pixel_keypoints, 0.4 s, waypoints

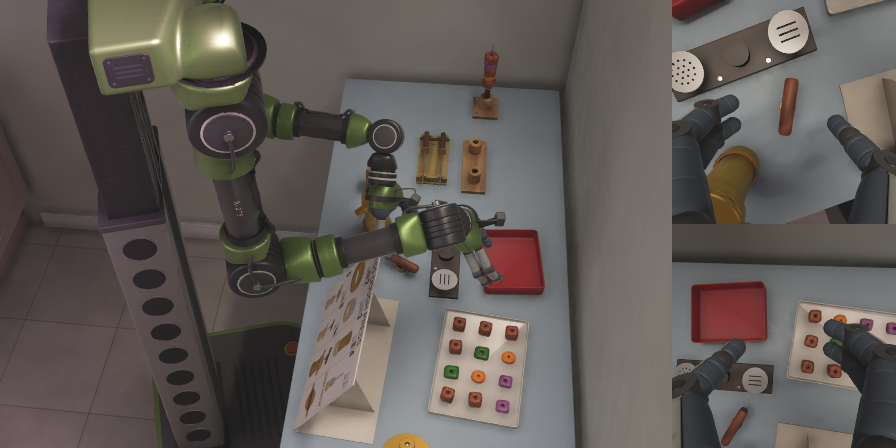R 308 72 1843, 53 54 66, 1 77 -64, 74, tips 0 -46 145, 12 45 147, -12 45 146. L 141 30 2003, 33 74 59, -54 66 -53, 83, tips 0 51 145, 12 -50 147, -12 -49 147. Base. Camera 2409, -3 -64 -76

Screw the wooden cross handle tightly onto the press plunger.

R625504500648523501654581499t500500500i500500500 L547466505549552503576504504t500500499i500500500m500500500 B500500500
